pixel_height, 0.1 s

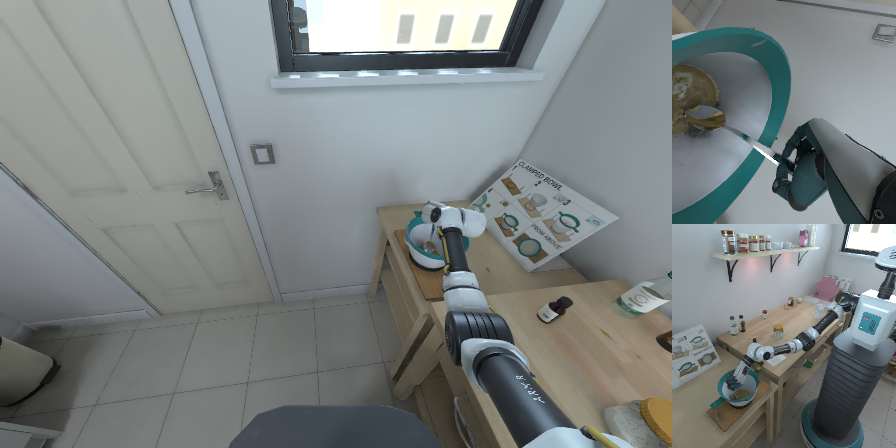R 376 533 649, 53 47 71, -84 19 51, 4, tips 17 33 107, 18 59 108, 7 44 65, -10 42 57, -22 41 52. Base. Head 0 41. Camera 719, 0 66 75, 100 0 0

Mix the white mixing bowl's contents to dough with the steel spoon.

R442216186500500499496t499503497i501494497m500500500r500499500l500500500 B500500500
